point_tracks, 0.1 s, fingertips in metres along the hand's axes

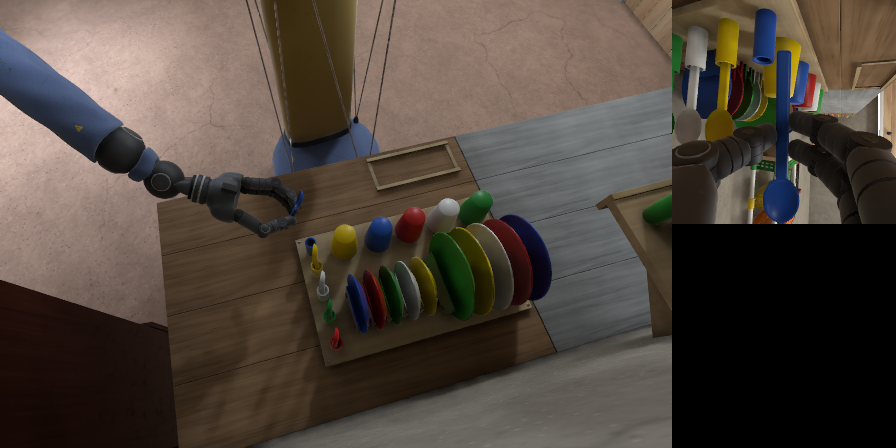R -105 -25 837, 92 25 29, 12 -91 39, 8, tips 0 -17 176, 15 13 178, -15 14 178. Base. Camera 927, 1 -39 -92
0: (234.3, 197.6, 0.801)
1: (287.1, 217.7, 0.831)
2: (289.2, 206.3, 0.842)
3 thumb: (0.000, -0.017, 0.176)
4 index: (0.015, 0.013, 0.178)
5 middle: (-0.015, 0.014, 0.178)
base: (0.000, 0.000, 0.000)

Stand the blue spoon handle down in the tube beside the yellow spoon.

0: (239.4, 206.5, 0.809)
1: (293.2, 222.2, 0.826)
2: (294.7, 214.0, 0.834)
3 thumb: (0.000, -0.009, 0.172)
4 index: (0.015, 0.006, 0.175)
5 middle: (-0.015, 0.008, 0.176)
